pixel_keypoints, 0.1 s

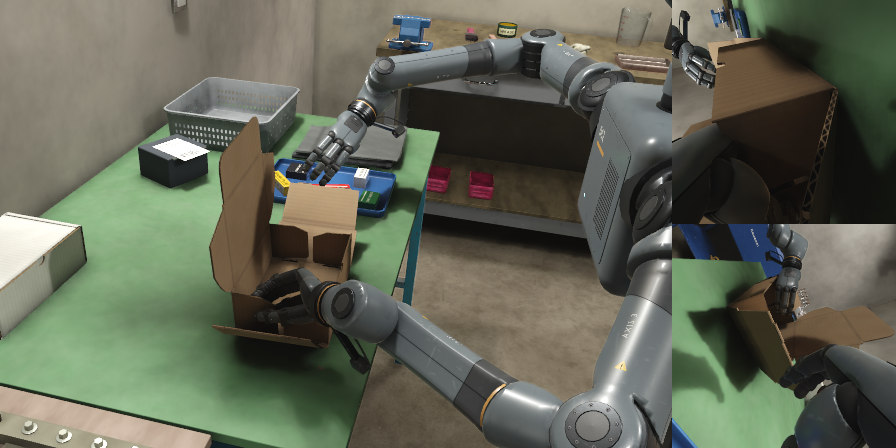R -24 -110 1400, -60 74 31, -17 26 -95, 88, tips 17 -5 123, 28 99 125, 6 99 124, -17 99 121. L -113 141 1051, -89 31 34, -17 47 -86, 0, tips 15 -37 123, 24 -51 125, 6 -52 123, -13 -52 121. Base. Camera 1548, 5 -87 -49

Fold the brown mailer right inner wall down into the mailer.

R521362505491421502483434506t500500500i500500500m500500500r500500500 L495611503426644502429633502t505482493i499511495m500503499r500503499 B500500500
